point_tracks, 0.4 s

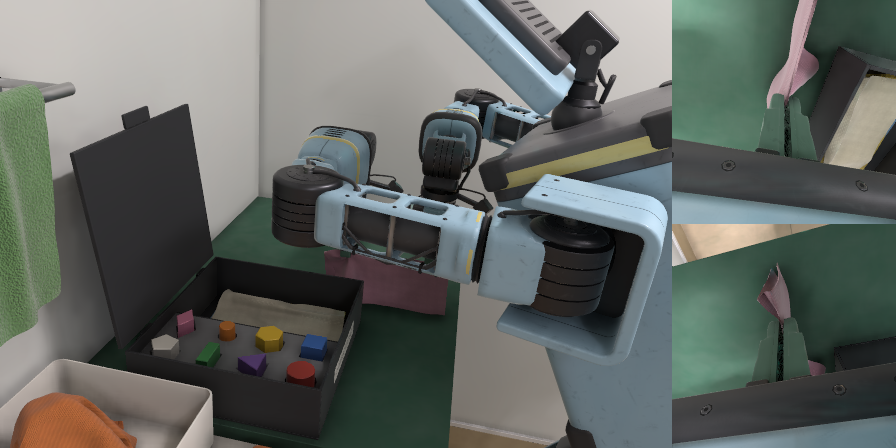R 182 73 1140, -6 92 40, -22 38 -90, 2. L 21 51 1171, -6 92 39, -21 37 -90, 3. Base. Camera 629, 6 -91 -40
0: (437.0, 203.1, 1.092)
1: (429.4, 258.3, 1.150)
2: (428.5, 263.3, 1.130)
10: (349.6, 192.0, 1.124)
11: (344.4, 251.1, 1.161)
12: (346.6, 246.4, 1.181)
base: (0.000, 0.000, 0.000)

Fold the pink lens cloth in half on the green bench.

0: (437.0, 203.1, 1.092)
1: (429.6, 258.1, 1.151)
2: (428.6, 263.6, 1.129)
10: (349.6, 192.0, 1.124)
11: (344.0, 251.4, 1.160)
12: (346.6, 246.1, 1.183)
